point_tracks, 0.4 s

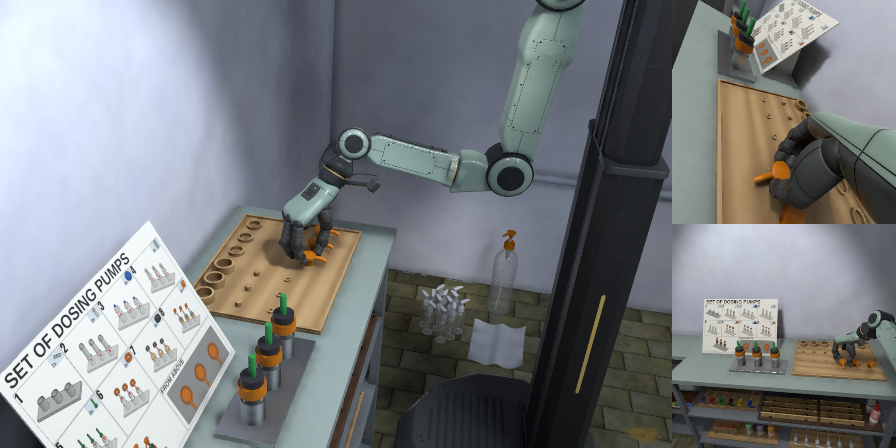R -62 63 1576, -4 87 50, -83 26 -50, 26, tips 20 31 149, 31 76 150, 8 78 149, -13 49 69. Camera 883, 4 -87 -50
0: (308.2, 204.1, 1.516)
1: (316.0, 248.5, 1.588)
2: (298.4, 254.2, 1.565)
3: (0.020, 0.031, 0.149)
4: (0.031, 0.076, 0.150)
5: (0.008, 0.078, 0.149)
6: (-0.013, 0.049, 0.069)

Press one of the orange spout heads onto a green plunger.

0: (305.8, 195.4, 1.469)
1: (311.1, 242.5, 1.537)
2: (298.7, 246.5, 1.521)
3: (0.021, 0.045, 0.146)
4: (0.030, 0.068, 0.148)
5: (0.008, 0.073, 0.148)
6: (-0.013, 0.051, 0.068)
